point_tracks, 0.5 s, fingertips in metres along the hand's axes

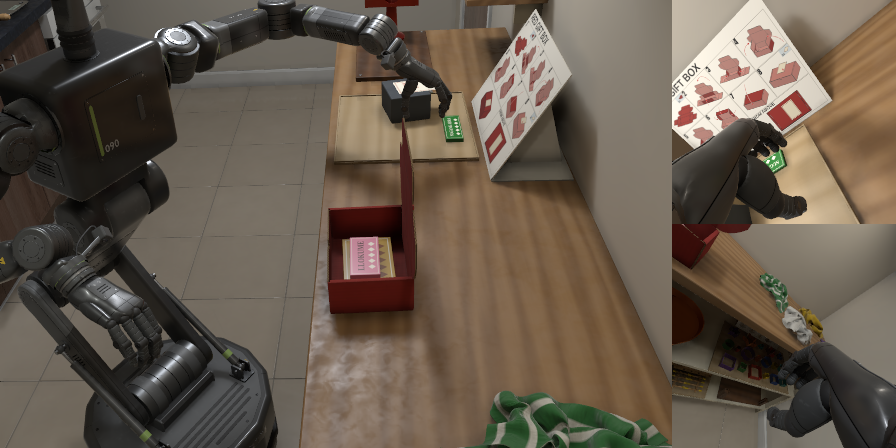R -315 204 1103, 22 91 34, 88 -4 -47, 39, tips 15 20 125, 21 74 125, 4 74 125, -13 74 122, -28 76 109. L 214 -270 1669, 7 81 58, -100 4 7, 70, tips 15 -4 125, 21 -89 125, 5 -89 125, -13 -90 121, -28 -92 108. Base. Camera 1746, -5 -81 -58
0: (113.8, 283.9, 1.063)
1: (124.7, 349.4, 1.117)
2: (152.3, 351.2, 1.090)
3 thumb: (0.015, 0.020, 0.125)
4 index: (0.021, 0.074, 0.125)
5 middle: (0.004, 0.074, 0.125)
6 ring: (-0.013, 0.074, 0.122)
7 little: (-0.028, 0.076, 0.109)
10: (423.5, 64.5, 1.599)
11: (404.7, 112.3, 1.672)
12: (442.1, 110.4, 1.666)
13 thumb: (0.015, -0.004, 0.125)
14 index: (0.021, -0.089, 0.125)
15 middle: (0.005, -0.089, 0.125)
16 ring: (-0.013, -0.090, 0.121)
17 little: (-0.028, -0.092, 0.108)
base: (0.000, 0.000, 0.000)

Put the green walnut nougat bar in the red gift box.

0: (114.2, 283.7, 1.063)
1: (125.2, 349.1, 1.117)
2: (152.5, 351.0, 1.090)
5 middle: (0.004, 0.074, 0.126)
6 ring: (-0.013, 0.075, 0.122)
10: (451.7, 44.3, 1.691)
11: (432.7, 90.4, 1.764)
12: (468.3, 88.5, 1.758)
13 thumb: (0.015, -0.003, 0.125)
